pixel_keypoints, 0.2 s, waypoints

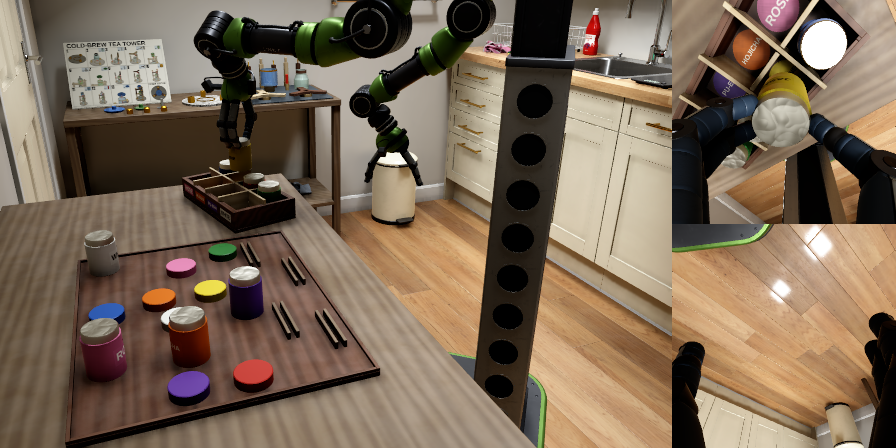R 162 -128 1676, 8 85 52, -93 -12 34, 126, tips 0 -75 146, 12 74 147, -12 74 147. L -215 -190 1331, -2 94 34, 38 -31 87, 36, tips 0 26 144, 12 -28 146, -12 -28 146. Base. Camera 1308, 0 -92 -39

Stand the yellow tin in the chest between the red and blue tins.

R555372500i500500500m500500500 L403316509409393505400399515t500468486i500529490m500528490 B500500500
